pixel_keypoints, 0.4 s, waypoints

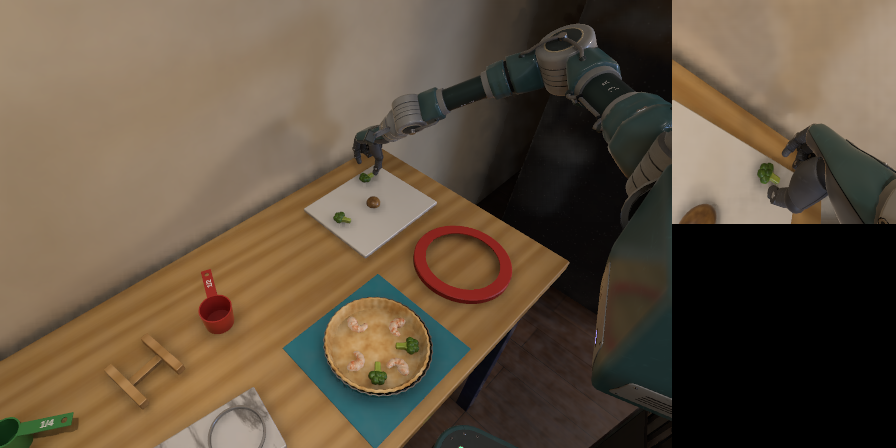R 83 -157 1164, 0 70 71, -65 -54 53, 29, tips 15 16 125, 15 78 126, 6 43 75, -10 40 66, -22 40 59. Base. Camera 1603, 0 -70 -72

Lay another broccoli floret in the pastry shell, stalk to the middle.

R531358504536422502522407505t500500500m500500500r500500500l500500500
